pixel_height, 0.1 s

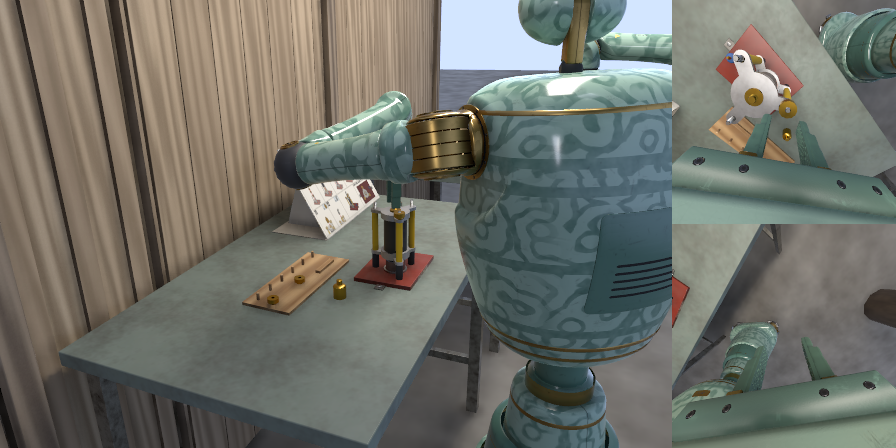R 597 321 1431, 0 100 -1, 89 0 45, 48. L 119 437 1290, -1 100 0, 15 0 -99, 36. Base. Camera 654, -1 36 93, 100 4 0

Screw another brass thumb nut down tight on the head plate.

R577131333 L386199217500468500500 B500500500
